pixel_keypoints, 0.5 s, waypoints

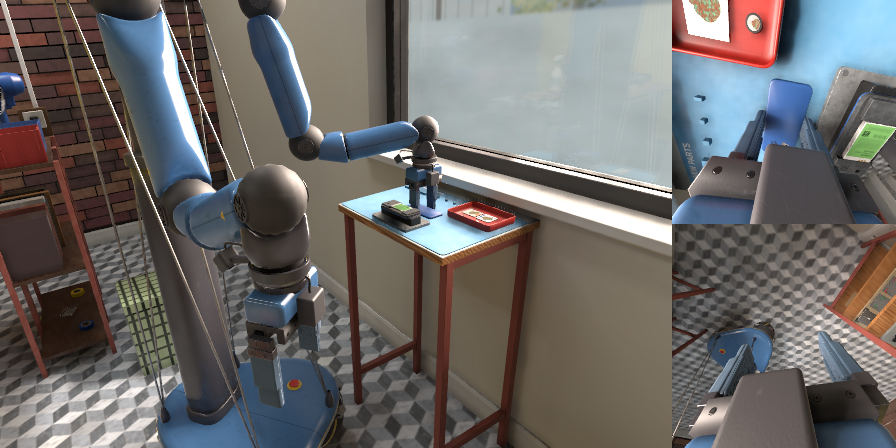R -55 179 568, 6 92 39, -38 38 -84, 94. L 251 -48 1302, 6 92 39, -85 25 -46, 51. Base. Camera 495, -6 -92 -39

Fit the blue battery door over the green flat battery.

R445587500474669500433758500 L585396487577461489593454486 B500500500
